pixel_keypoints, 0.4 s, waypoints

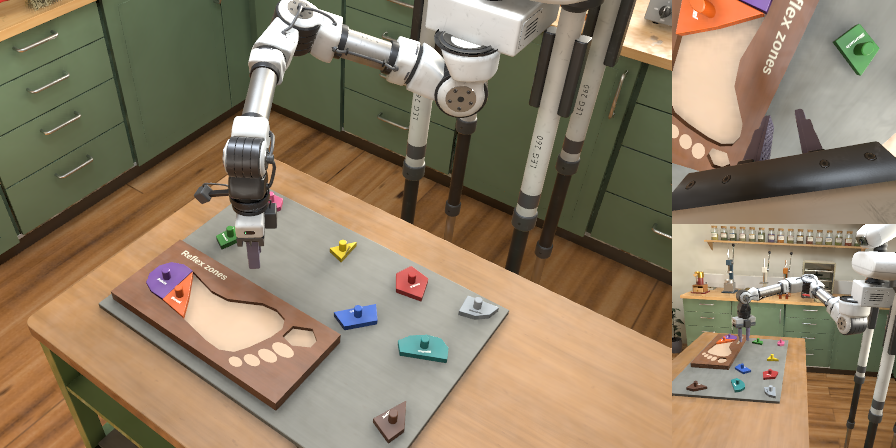R -151 57 1302, -1 75 66, -4 -66 75, 31. Base. Camera 1000, 1 -74 -67

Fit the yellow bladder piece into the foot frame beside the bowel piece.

R503435545503521543502494542 B500500500
